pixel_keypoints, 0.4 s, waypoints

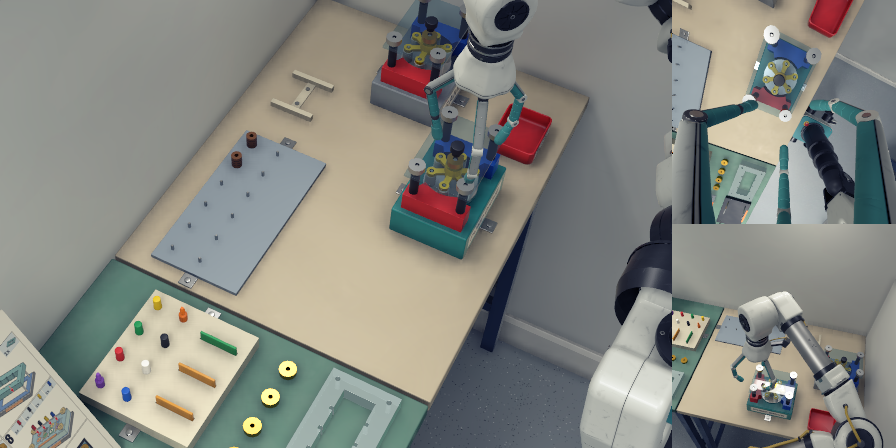R 195 -109 1638, -4 60 80, 83 46 -31, 90, tips 0 -52 200, 44 25 199, -44 25 199. Base. Camera 1439, 4 -60 -80

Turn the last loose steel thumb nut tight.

R646233476600299478670350477t500500500i500500500m500500500 B500500500
